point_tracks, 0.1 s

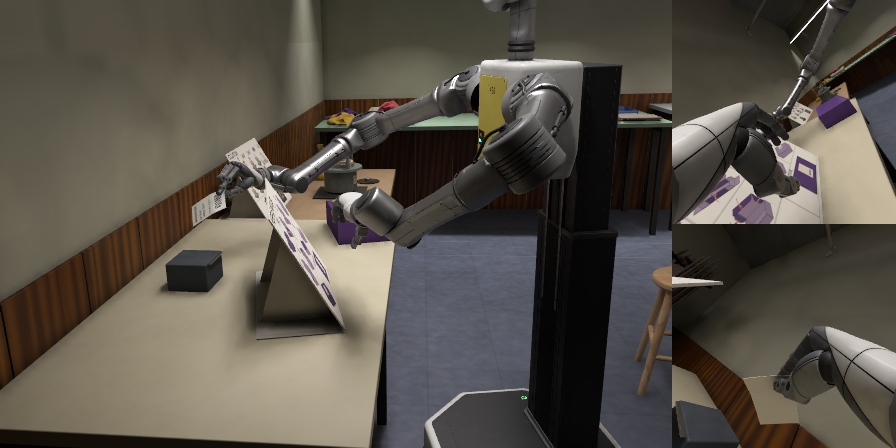R -318 -87 1757, -59 64 -50, -34 -75 -56, 0, tips 17 44 133, 19 55 135, 7 48 68, -11 47 60. L 36 15 1495, -16 63 76, 27 77 -58, 60, tips 12 -13 134, 25 -88 135, 6 -89 135, -12 -89 131. Base. Camera 1385, -3 -96 -28
0: (248.4, 166.0, 1.817)
1: (221.6, 194.5, 1.762)
2: (218.4, 188.8, 1.751)
3: (0.017, 0.044, 0.133)
4: (0.019, 0.055, 0.135)
5: (0.007, 0.048, 0.068)
6: (-0.011, 0.047, 0.060)
10: (360.0, 195.7, 1.404)
11: (355.3, 242.7, 1.472)
12: (345.7, 216.4, 1.518)
13: (0.012, -0.013, 0.134)
14: (0.025, -0.088, 0.135)
15: (0.006, -0.089, 0.135)
16: (-0.012, -0.089, 0.131)
base: (0.000, 0.000, 0.000)

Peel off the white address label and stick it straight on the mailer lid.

0: (247.9, 166.4, 1.815)
1: (221.0, 194.9, 1.761)
2: (217.9, 189.2, 1.749)
3: (0.019, 0.054, 0.130)
4: (0.021, 0.042, 0.130)
10: (359.6, 196.3, 1.402)
11: (354.9, 243.3, 1.470)
12: (345.3, 217.0, 1.516)
14: (0.025, -0.089, 0.135)
16: (-0.012, -0.089, 0.132)
base: (-0.009, -0.009, -0.012)
